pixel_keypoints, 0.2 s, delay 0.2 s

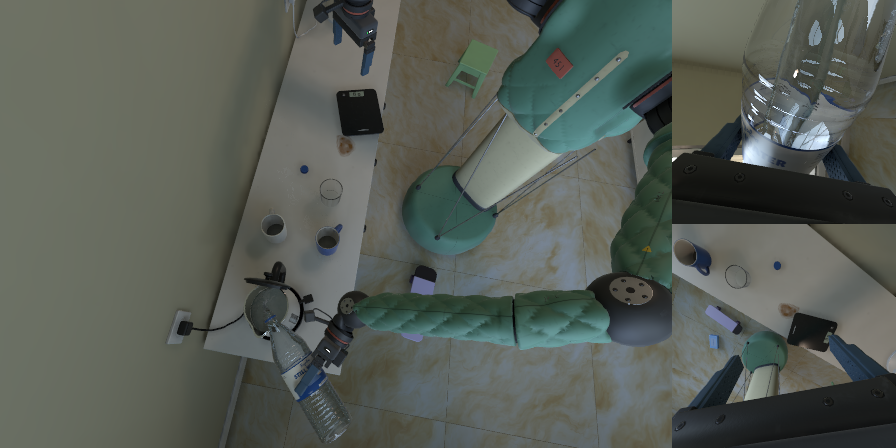R 39 -434 820, -4 32 95, -57 -79 24, 110. L -72 376 766, -57 82 -3, 14 14 98, 85. Camera 1099, 5 -32 -95

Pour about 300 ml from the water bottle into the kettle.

R519180500529272500500222500 L498670498474723492465743504
